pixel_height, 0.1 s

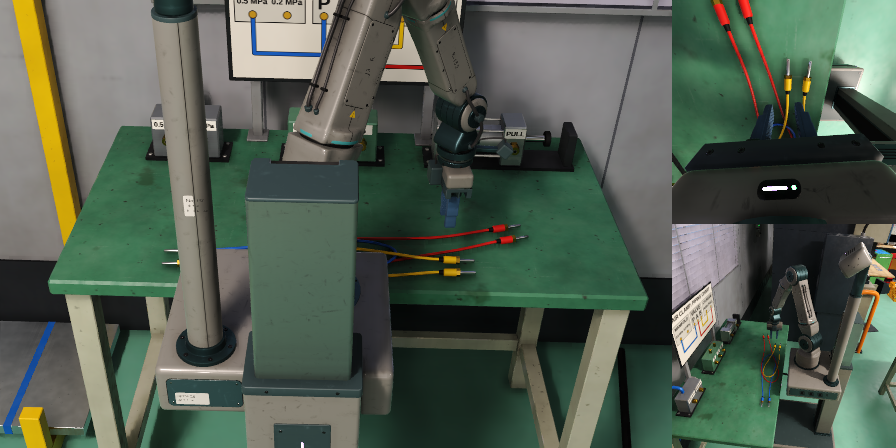R 227 901 1297, -1 100 0, 9 0 -100, 30. Base. Camera 1008, 1 58 81, 100 -2 0

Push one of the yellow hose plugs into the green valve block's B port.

R451222091500510500503 B500500500
